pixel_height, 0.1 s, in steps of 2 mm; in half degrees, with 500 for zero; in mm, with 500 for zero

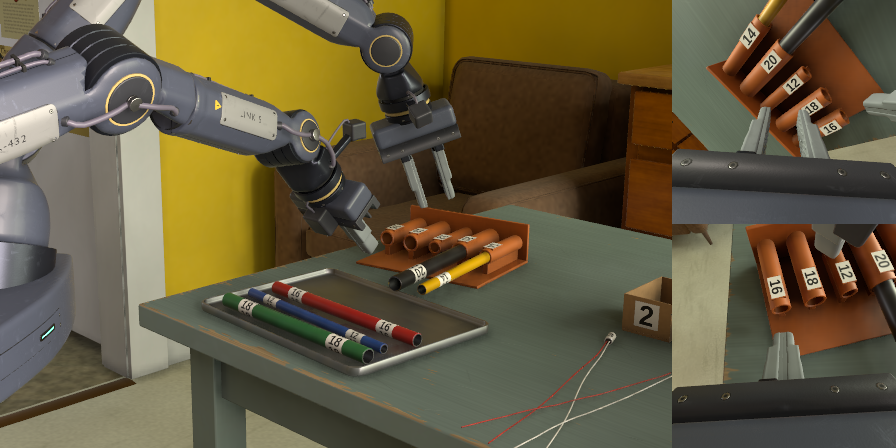R 43 425 1493, 48 74 47, 71 -1 -71, 0. L 137 359 1510, 31 94 14, -94 32 -5, 28. Camera 1236, 0 26 97, 100 0 0

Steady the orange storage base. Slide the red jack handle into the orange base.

R364229416499513506501 L429189438479479495500
